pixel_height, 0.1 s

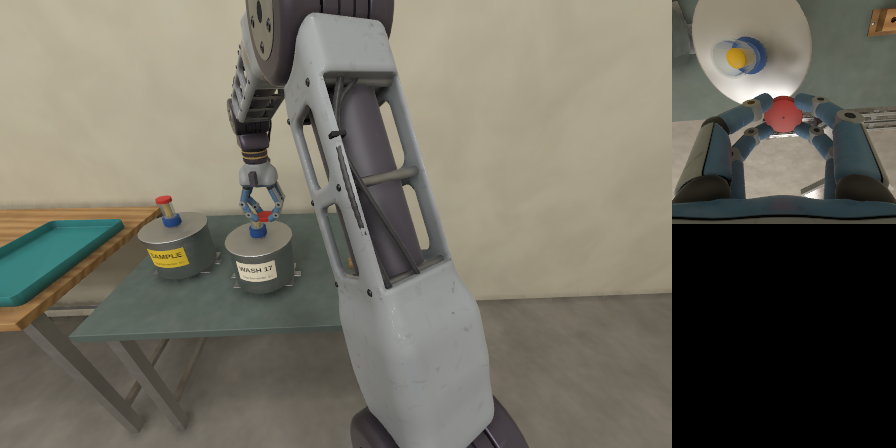R -197 327 598, 0 100 1, 100 0 -1, 22, tips 20 -19 145, 18 19 146, -18 19 145, -18 -20 146. Base. Head -42 31. Camera 613, 0 52 86, 100 0 0

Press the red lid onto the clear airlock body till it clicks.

R256198314500498500485t499521490i500467483m500469484r500534483 B500500500 E501500
